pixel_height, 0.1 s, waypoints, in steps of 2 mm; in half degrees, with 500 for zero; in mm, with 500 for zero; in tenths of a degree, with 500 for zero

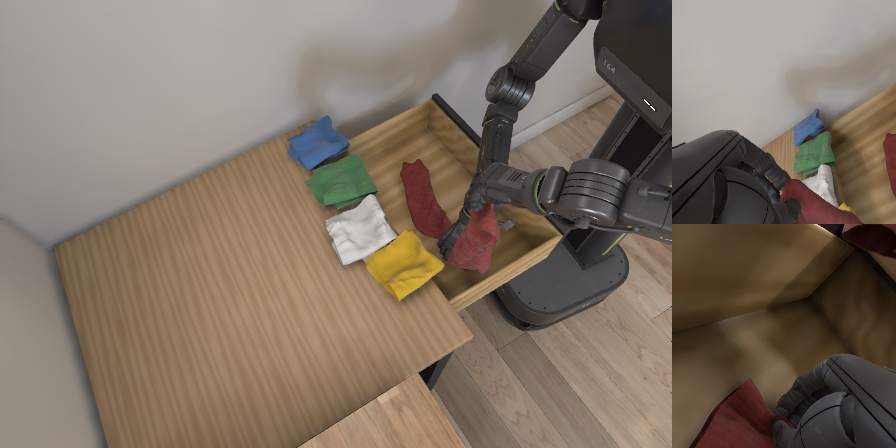R 221 1123 516, 3 100 4, -72 5 -70, 0, tips 13 41 99, 17 50 104, 3 50 103, -10 50 102, -23 52 91. L 201 668 405, -9 99 10, 69 14 -71, 0, tips 14 -38 102, 17 -51 105, 3 -47 105, -10 -45 102, -23 -46 92. Base. Camera 1802, -8 87 48, 100 9 0

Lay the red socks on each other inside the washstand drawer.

R456253340t504521489i500482493m500492498r500496500l500496500 L490198567500499500500t501487494i499511496m501504498r500500500l500500500 B500500500
